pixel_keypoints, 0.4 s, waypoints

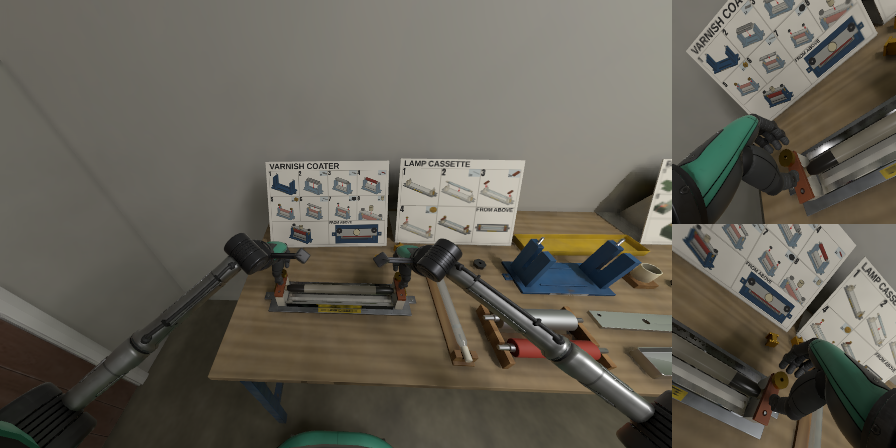R 177 144 620, -1 75 66, 3 -66 75, 42, tips 15 19 124, 21 75 125, 4 75 125, -12 75 121, -27 78 109. L -150 135 628, 0 76 65, -3 65 -76, 42, tips 15 -19 125, 21 -75 125, 4 -75 125, -12 -76 121, -28 -78 110. Base. Camera 600, 0 -76 -65

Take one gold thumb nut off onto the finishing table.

R571531503563587508559564498t500500500i500500500m500499500r500500500l500500500 L437524503443585497448555507t500501500i500500500m500500500r500500500l500500500 B500500500
